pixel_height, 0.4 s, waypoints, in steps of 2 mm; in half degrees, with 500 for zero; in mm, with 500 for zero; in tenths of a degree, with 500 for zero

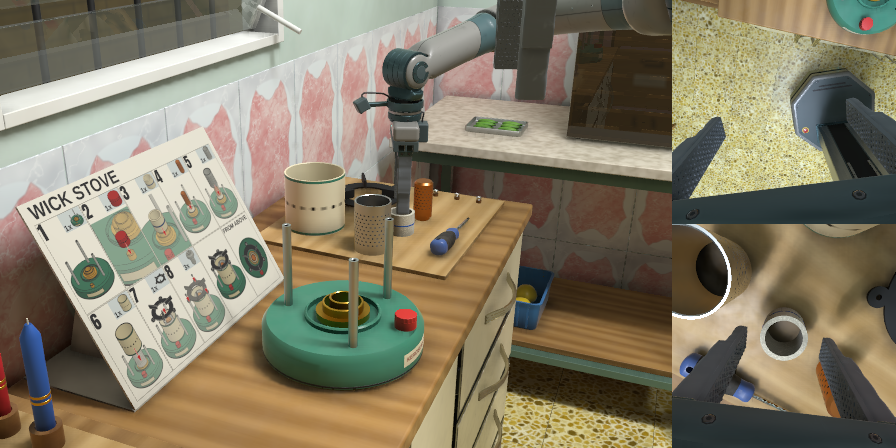R 130 528 1410, 0 100 0, 2 0 100, 77. L 170 137 712, 0 100 0, 6 0 100, 128. Base. Camera 1455, 0 38 92, 100 0 0

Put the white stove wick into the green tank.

R400212450 L517069659 B500500500
